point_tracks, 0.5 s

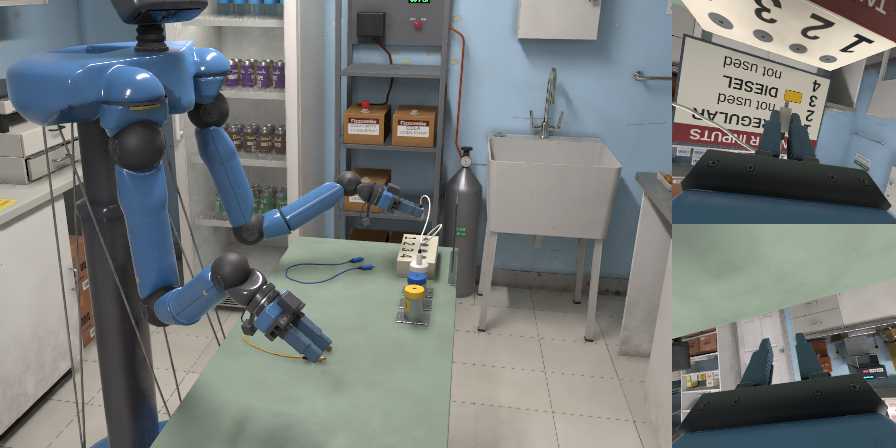R -32 234 1299, 76 64 -10, 38 -31 87, 34. L 244 -38 2058, 93 36 11, 1 -31 95, 15. Base. Camera 815, 1 -94 -34
0: (269.9, 305.8, 1.311)
1: (312.0, 354.3, 1.275)
2: (323.4, 341.0, 1.322)
10: (379.9, 195.6, 2.045)
11: (416.3, 208.6, 2.075)
12: (417.6, 212.0, 2.042)
base: (0.000, 0.000, 0.000)

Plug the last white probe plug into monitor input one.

0: (269.9, 305.8, 1.311)
1: (312.1, 354.3, 1.275)
2: (323.4, 341.0, 1.322)
10: (387.9, 204.0, 2.094)
11: (422.5, 218.1, 2.124)
12: (423.5, 220.3, 2.105)
